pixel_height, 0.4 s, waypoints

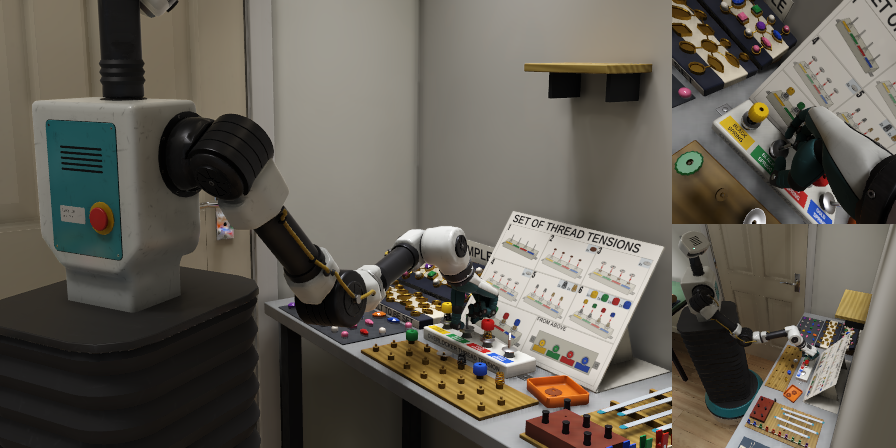R 270 570 1665, 0 100 0, 71 0 71, 18, tips 17 23 107, 18 68 107, 7 44 70, -10 40 62, -21 40 56. Base. Camera 617, 0 20 98, 100 1 0

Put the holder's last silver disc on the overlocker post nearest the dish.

R466311084500495500503t499499500i499503500m500500503r500500503l500499503 B500500500
